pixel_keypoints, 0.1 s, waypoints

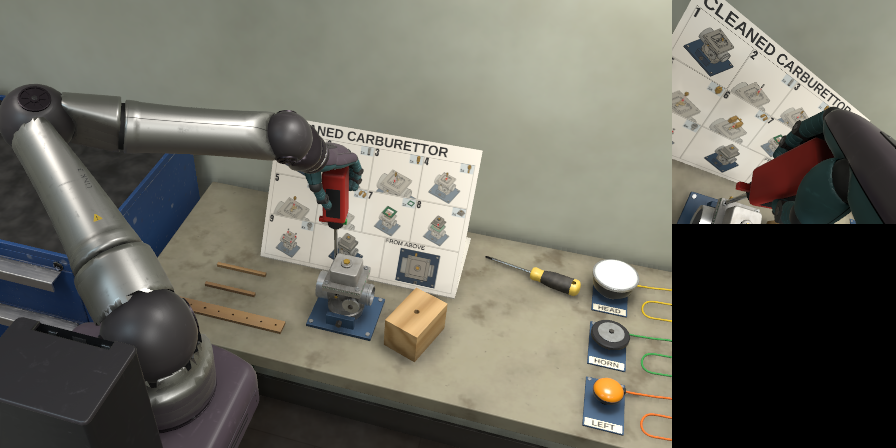R -13 -55 1335, 10 73 67, 46 -64 62, 35, tips 4 22 123, 22 69 125, 5 74 126, -13 78 121, -28 68 109. Base. Camera 1097, 0 -76 -65

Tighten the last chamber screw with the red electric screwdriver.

R485379504487469508496450500t511532491i498482495m499488497r500496499l500501500 B500500500
